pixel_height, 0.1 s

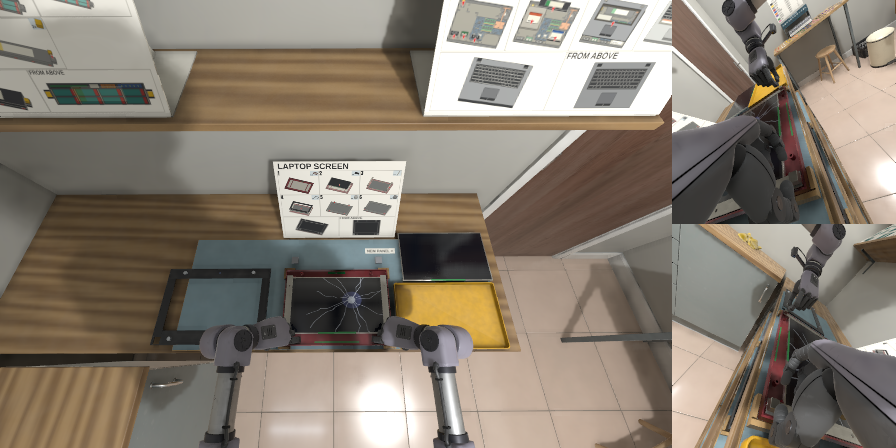R 158 862 26, -5 100 0, -97 -5 23, 14, tips 15 26 109, 23 66 110, 5 44 74, -11 40 66, -27 38 60. L -158 862 26, 5 100 0, -97 5 -22, 14, tips 15 -26 108, 23 -66 110, 5 -44 74, -11 -40 66, -27 -38 60. Base. Head 0 64. Camera 917, 0 90 43, 100 0 0

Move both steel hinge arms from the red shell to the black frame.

R387339037500500500501t499499500i500500500m500500501r500500501l500500500 L285339037500499500499t500500500i500500501m500500499r500500500l500500500
